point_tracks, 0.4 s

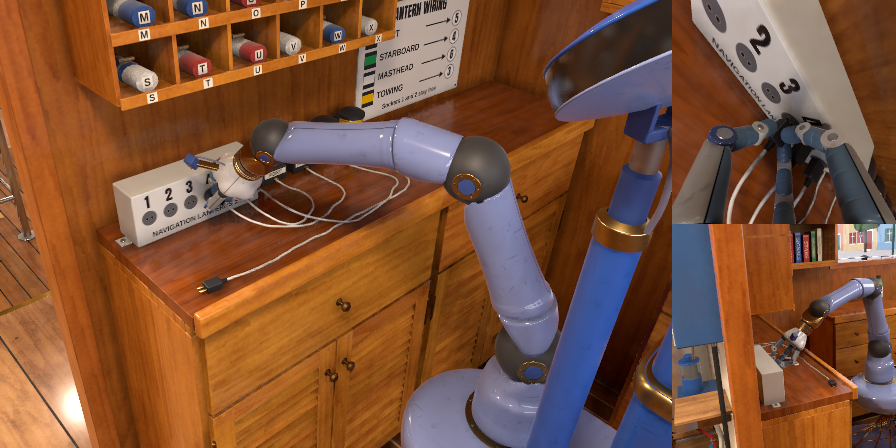R -229 -57 1209, -51 30 81, 43 -72 54, 12, tips 0 -18 145, 4 3 139, -16 9 146. Base. Camera 691, 4 -84 -55
0: (240.5, 170.8, 1.113)
1: (211.8, 199.3, 1.201)
2: (220.6, 187.8, 1.218)
3: (0.000, -0.018, 0.145)
4: (0.004, 0.003, 0.139)
5: (-0.016, 0.009, 0.146)
base: (0.000, 0.000, 0.000)

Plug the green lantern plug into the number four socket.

0: (243.9, 178.4, 1.114)
1: (213.1, 197.2, 1.206)
2: (218.9, 189.7, 1.216)
3: (-0.001, 0.006, 0.130)
4: (-0.008, -0.006, 0.130)
5: (0.011, -0.011, 0.124)
